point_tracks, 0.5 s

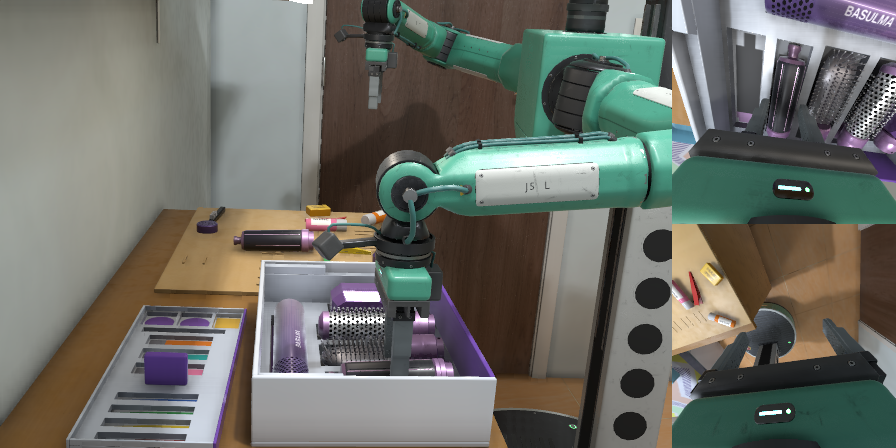R 91 -288 1750, -5 96 28, 12 -27 95, 110. L 71 158 889, -4 96 27, -8 -27 96, 43. Base. Camera 448, 5 -96 -28
0: (377.3, 47.2, 1.717)
1: (371.8, 103.1, 1.688)
2: (375.9, 96.6, 1.812)
10: (401.7, 260.1, 0.856)
11: (391.0, 344.5, 0.919)
12: (399.2, 368.1, 0.859)
base: (0.000, 0.000, 0.000)

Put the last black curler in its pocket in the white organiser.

0: (377.3, 47.2, 1.717)
1: (371.8, 103.1, 1.688)
2: (376.0, 96.8, 1.813)
10: (366.0, 202.8, 0.931)
11: (358.4, 284.6, 0.994)
12: (363.9, 302.4, 0.933)
